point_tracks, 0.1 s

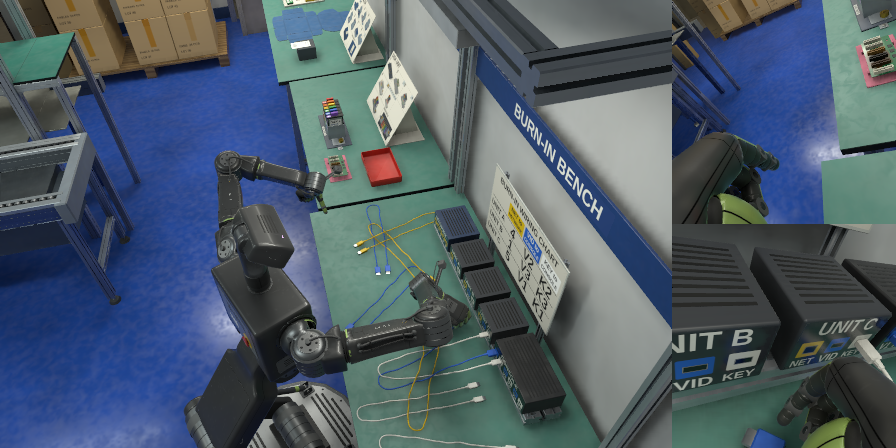R 409 311 1733, 24 50 83, 83 34 -44, 18, tips 15 23 124, 15 70 126, 6 43 74, -10 40 66, -21 40 59. L -73 -81 1934, 22 62 76, 56 56 -62, 72, tips 15 12 123, 15 -106 124, 6 -43 75, -10 -40 66, -21 -39 59. Base. Camera 1498, -8 -71 -70
0: (455.3, 302.5, 1.633)
1: (451.5, 313.5, 1.741)
2: (462.2, 318.3, 1.724)
3: (0.015, 0.023, 0.124)
4: (0.015, 0.070, 0.126)
5: (0.006, 0.043, 0.074)
6: (-0.010, 0.040, 0.066)
7: (-0.021, 0.040, 0.059)
10: (307.2, 179.4, 1.844)
11: (322.1, 207.9, 1.906)
12: (309.0, 194.9, 1.963)
13: (0.015, 0.012, 0.123)
14: (0.015, -0.106, 0.124)
15: (0.006, -0.043, 0.075)
16: (-0.010, -0.040, 0.066)
17: (-0.021, -0.039, 0.059)
base: (0.000, 0.000, 0.000)

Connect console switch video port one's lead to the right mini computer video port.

0: (455.2, 304.1, 1.638)
1: (451.5, 314.7, 1.747)
2: (462.3, 319.6, 1.730)
10: (307.1, 179.4, 1.843)
11: (322.0, 207.9, 1.905)
12: (308.9, 194.9, 1.962)
